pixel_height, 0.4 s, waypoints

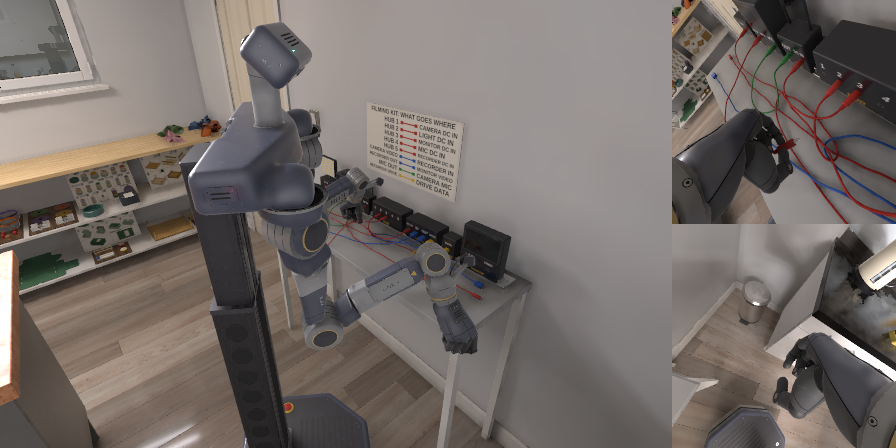R 252 726 661, -5 97 22, 51 21 -83, 6, tips 17 32 106, 18 62 108, 6 43 74, -10 40 66, -22 39 59. L 50 767 1336, 14 97 -19, 38 -23 -90, 0, tips 18 -39 104, 19 -58 107, 7 -45 63, -10 -42 56, -22 -42 51. Base. Camera 835, -2 49 87, 100 5 0

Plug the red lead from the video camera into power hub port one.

R453342109500500500499t499500500i500500500m500500500r500500499l500500500 L352217069496467497501t505475481i507527477m500501501r500500501l501500500 B500500500
